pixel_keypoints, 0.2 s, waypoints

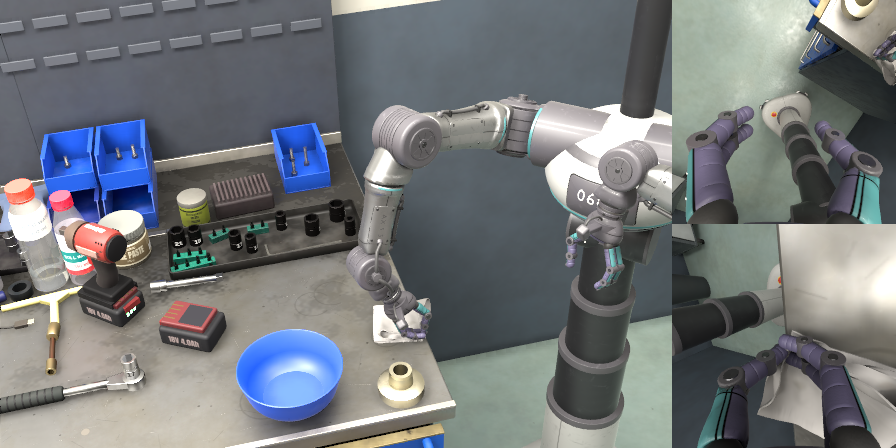R 149 187 1383, 56 67 49, -82 55 18, 0, tips 0 -3 94, 8 2 95, -8 5 95. L 362 69 1150, -17 86 48, -59 -48 65, 45, tips 0 29 96, 8 -27 97, -8 -28 97. Camera 985, -7 -81 -58

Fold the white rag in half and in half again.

R554588498591653499581661499t500495501i500507501m500504500 L776461500729551501767589498t500500501i500500500m500500500
